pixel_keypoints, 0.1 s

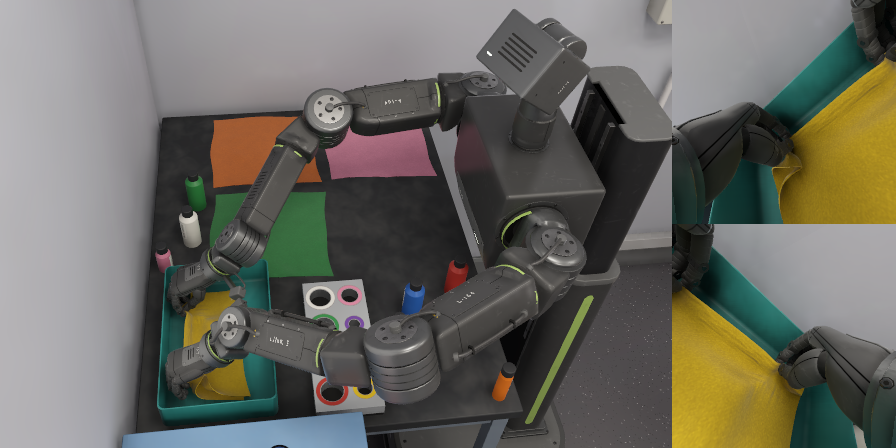R -285 164 1321, -13 69 72, -99 0 -17, 0, tips 12 45 99, 20 50 106, 3 50 105, -11 45 102, -24 47 92. L -265 278 1217, -13 69 72, 98 0 17, 0, tips 17 -42 100, 18 -52 106, 4 -41 103, -11 -43 102, -24 -44 92. Base. Camera 1107, 3 -68 -73

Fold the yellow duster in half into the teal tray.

R352565500365624502343625499t501475505i498508499m500507500r500512500l501509500 L350675500364731501341731498t496522505i499495499m500483502r500489500l501486500 B500500500
